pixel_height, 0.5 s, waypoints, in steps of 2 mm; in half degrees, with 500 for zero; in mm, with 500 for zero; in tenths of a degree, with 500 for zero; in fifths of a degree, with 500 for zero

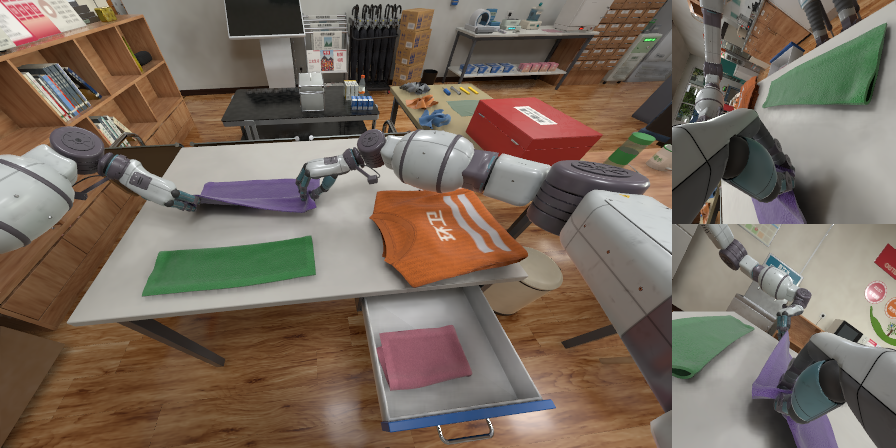R -91 490 552, -45 89 -4, -89 -45 -8, 0, tips 23 50 153, 29 69 155, 6 64 154. L -447 480 499, 22 87 45, -90 1 43, 0, tips 22 -47 154, 30 -62 155, 5 -60 154. Base. Head -6 49. Camera 1350, 0 75 66, 100 0 0

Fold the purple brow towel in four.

R308205421500499498500t502527488i500481492m501491496 L188215428500507501500t503472489i498518492m501508495 B500500500 E500500
